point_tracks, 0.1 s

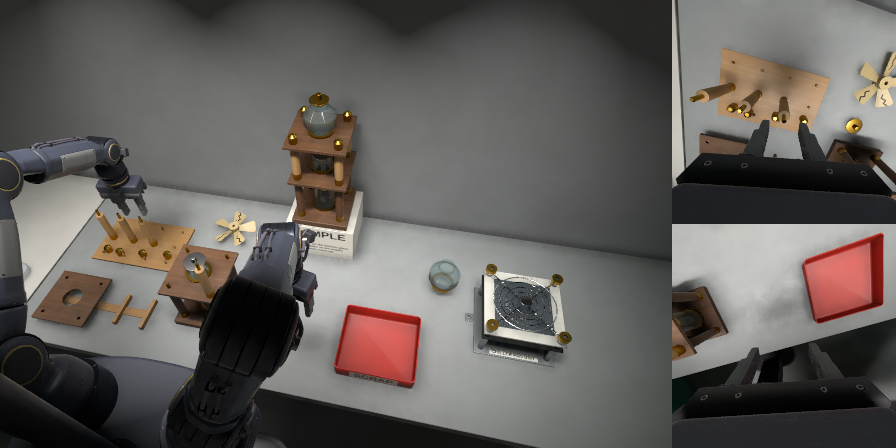R -95 175 948, 2 64 77, 91 30 -28, 70. L -577 -38 1249, 3 64 77, 100 2 -5, 41. Base. Camera 1887, -2 -64 -77
0: (285.4, 272.5, 0.857)
1: (273.5, 296.0, 0.961)
2: (310.0, 310.4, 0.936)
10: (116.9, 179.7, 1.157)
11: (144.5, 209.8, 1.247)
12: (123.7, 209.5, 1.250)
base: (0.000, 0.000, 0.000)

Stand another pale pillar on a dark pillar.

0: (285.4, 272.5, 0.857)
1: (273.4, 296.0, 0.961)
2: (309.9, 310.4, 0.936)
10: (117.5, 180.7, 1.160)
11: (145.0, 210.7, 1.250)
12: (124.2, 210.4, 1.253)
